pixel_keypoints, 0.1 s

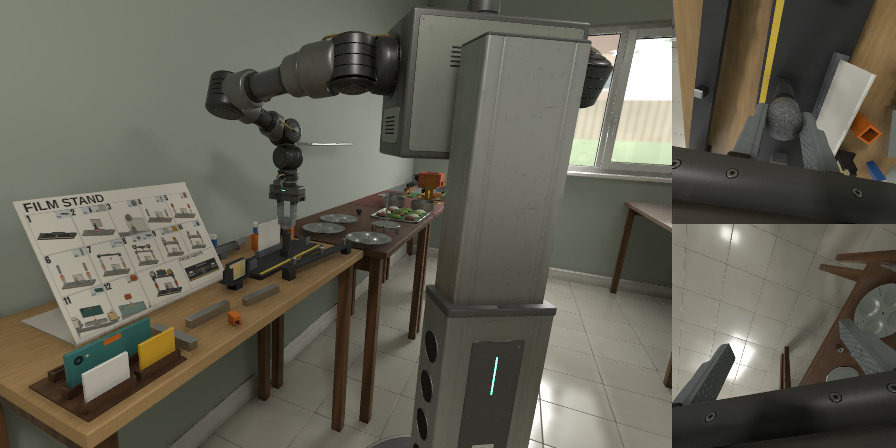R 471 -249 1349, -4 97 23, -99 -1 -14, 110. L -162 -7 1229, -5 97 23, -90 -14 42, 34. Camera 417, 4 -97 -23

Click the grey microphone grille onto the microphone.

L451443501444495499456498502
